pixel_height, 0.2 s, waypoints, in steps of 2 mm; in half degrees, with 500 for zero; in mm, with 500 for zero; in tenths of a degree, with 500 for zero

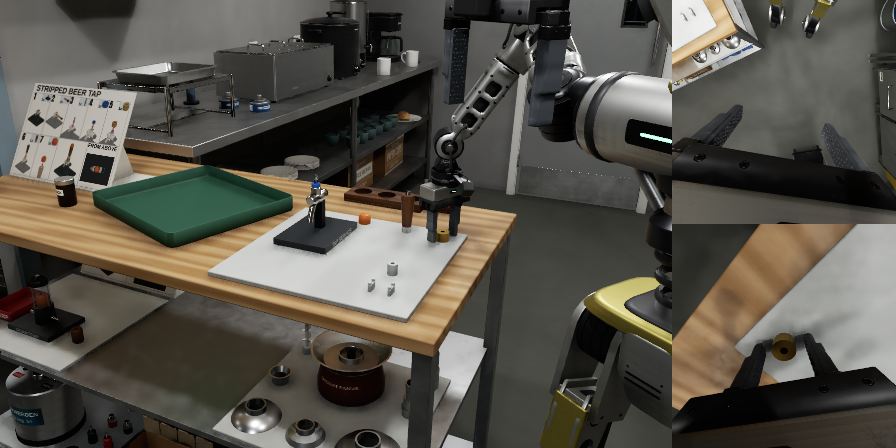R 240 528 1267, 0 100 0, -83 0 -56, 54. L 151 106 583, 0 100 0, 47 0 -88, 110. Base. Camera 1406, 0 37 93, 100 0 0

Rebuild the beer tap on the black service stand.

R442232439500500500460 L493100650 B500500500
